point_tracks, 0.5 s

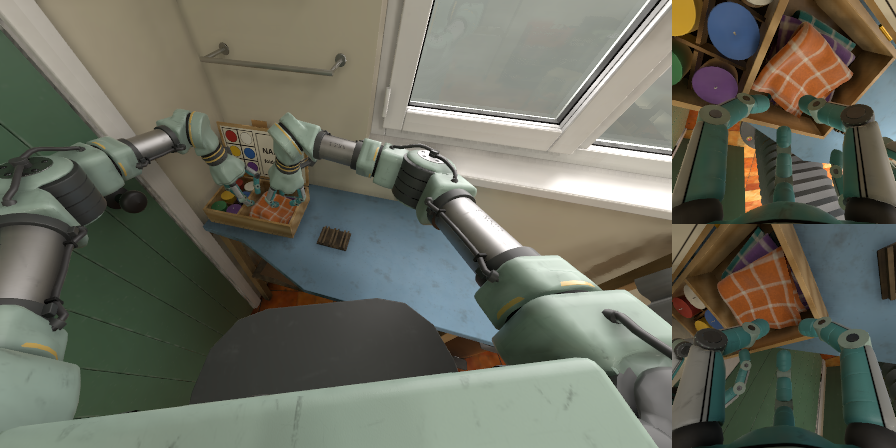R -157 -75 673, -26 45 85, 25 89 -39, 37, tips 0 -26 147, 23 13 147, -23 13 147. L -271 -88 709, 27 56 78, 66 -70 27, 36, tips 0 26 147, 23 -13 147, -22 -13 146. Base. Head -6 52. Camera 617, 0 -62 -79
0: (285.7, 172.2, 0.571)
1: (281.3, 190.1, 0.684)
2: (284.3, 206.0, 0.662)
3: (0.000, -0.026, 0.147)
4: (0.023, 0.013, 0.147)
5: (-0.023, 0.013, 0.147)
10: (224.4, 166.4, 0.614)
11: (256.0, 189.3, 0.716)
12: (242.4, 201.1, 0.701)
13: (0.000, 0.026, 0.147)
14: (0.023, -0.013, 0.147)
15: (-0.022, -0.013, 0.146)
base: (0.000, 0.000, 0.000)
head: (-0.100, 0.902)

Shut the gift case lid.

0: (291.4, 165.1, 0.518)
1: (281.6, 177.9, 0.631)
2: (284.9, 197.4, 0.617)
3: (0.000, -0.028, 0.147)
10: (203.3, 149.6, 0.543)
11: (242.2, 172.4, 0.653)
12: (227.0, 186.8, 0.642)
13: (0.000, 0.027, 0.147)
14: (0.024, -0.014, 0.147)
15: (-0.024, -0.014, 0.146)
